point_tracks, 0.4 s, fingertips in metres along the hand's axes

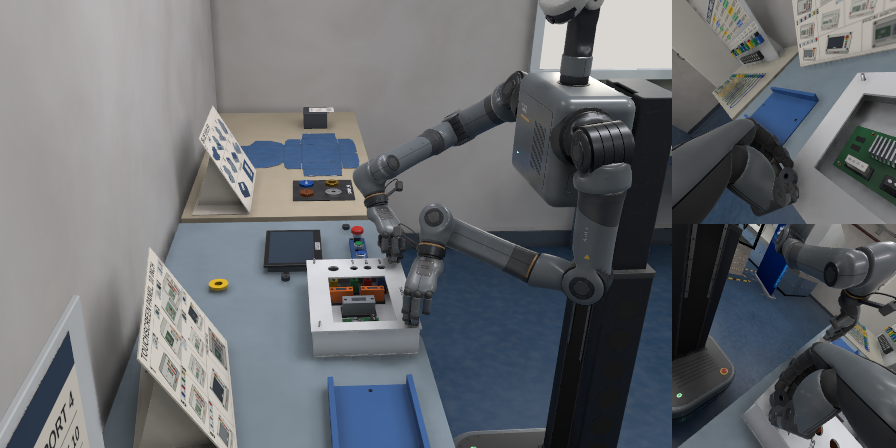R 149 84 1864, 3 92 39, 38 35 -86, 17, tips 17 29 124, 25 64 125, 6 61 124, -13 41 61. L 173 207 1581, -4 91 42, 30 -39 87, 17, tips 17 -28 123, 25 -62 125, 6 -61 124, -13 -41 61. Base. Camera 928, 1 -91 -41
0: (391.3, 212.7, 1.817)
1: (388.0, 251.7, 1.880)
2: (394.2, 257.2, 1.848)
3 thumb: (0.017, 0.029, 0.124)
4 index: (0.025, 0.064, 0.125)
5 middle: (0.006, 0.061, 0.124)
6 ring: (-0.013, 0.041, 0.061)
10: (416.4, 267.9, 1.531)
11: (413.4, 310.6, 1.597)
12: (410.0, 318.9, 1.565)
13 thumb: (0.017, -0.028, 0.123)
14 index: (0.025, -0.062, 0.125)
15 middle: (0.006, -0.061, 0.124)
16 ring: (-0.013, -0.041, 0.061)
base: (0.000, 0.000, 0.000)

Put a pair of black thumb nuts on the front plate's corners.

0: (392.5, 213.1, 1.821)
1: (392.4, 253.5, 1.876)
2: (390.7, 256.7, 1.857)
3 thumb: (0.018, 0.034, 0.123)
4 index: (0.025, 0.059, 0.124)
5 middle: (0.006, 0.060, 0.124)
6 ring: (-0.013, 0.041, 0.060)
10: (414.8, 269.7, 1.528)
11: (415.7, 314.7, 1.585)
12: (406.9, 316.8, 1.577)
13 thumb: (0.017, -0.034, 0.122)
14 index: (0.025, -0.058, 0.124)
15 middle: (0.006, -0.060, 0.123)
